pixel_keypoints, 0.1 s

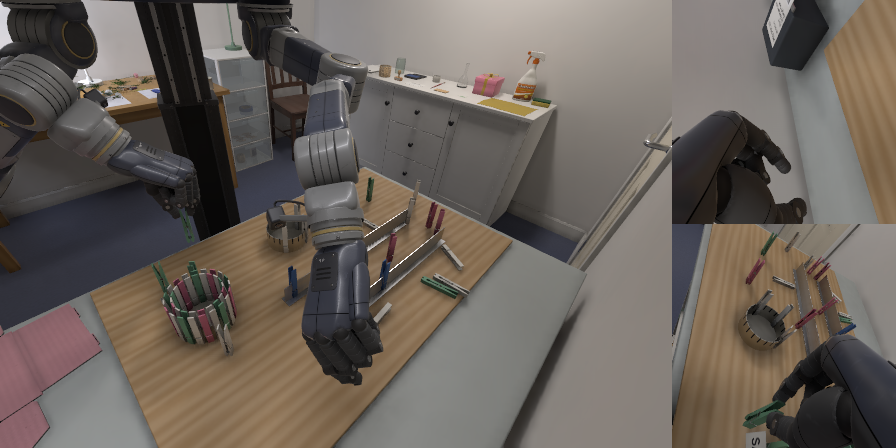R -271 -24 540, -3 79 62, 95 -17 26, 0, tips 15 37 124, 17 57 126, 6 44 67, -10 40 59, -21 40 54. L 29 158 361, 47 81 34, 41 -54 73, 14, tips 15 -26 124, 15 -68 125, 6 -43 74, -10 -40 66, -21 -40 59. Base. Camera 473, 4 -79 -61

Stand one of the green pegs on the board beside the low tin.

R351360521364458520376456517t503515495i502484494m500500497r500501498l500501498 L473585499t501500499i500500500m500500500l500500500 B500500500
